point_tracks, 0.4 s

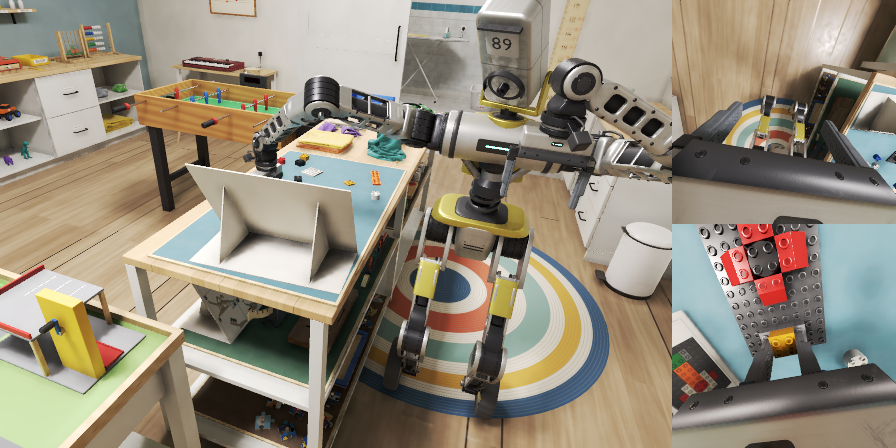R -220 -67 1336, -5 86 50, 42 -43 80, 30. L 380 -54 778, -5 87 50, -94 -21 27, 110. Base. Camera 667, 5 -87 -50
0: (265.5, 167.4, 1.276)
1: (262.3, 205.2, 1.316)
2: (271.0, 199.1, 1.356)
10: (557.4, 131.8, 0.719)
11: (500.9, 187.7, 0.796)
12: (575.2, 201.0, 0.760)
base: (0.000, 0.000, 0.000)

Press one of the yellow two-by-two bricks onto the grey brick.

0: (265.4, 167.4, 1.276)
1: (260.9, 206.2, 1.310)
2: (272.2, 198.2, 1.362)
10: (557.1, 131.5, 0.718)
11: (500.7, 187.4, 0.796)
12: (574.9, 200.6, 0.760)
